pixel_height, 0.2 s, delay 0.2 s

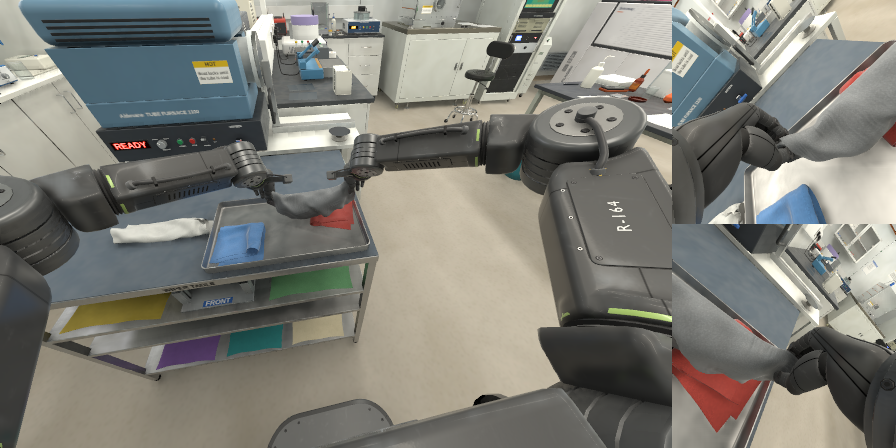R 41 403 522, 1 100 7, -14 -7 99, 0, tips 13 35 103, 18 48 105, 3 48 104, -10 44 102, -23 46 92. L -184 404 492, -3 100 7, 14 7 -99, 2, tips 13 -35 103, 18 -50 105, 3 -49 104, -10 -45 102, -23 -47 92. Base. Camera 505, 0 72 69, 100 0 0

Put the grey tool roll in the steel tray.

R350200087514499497499t502505498i499495498m500500500r500500500l500500500 L269208087512497507499t501493497i500506498m500501499r500500500l500500500 B500500500
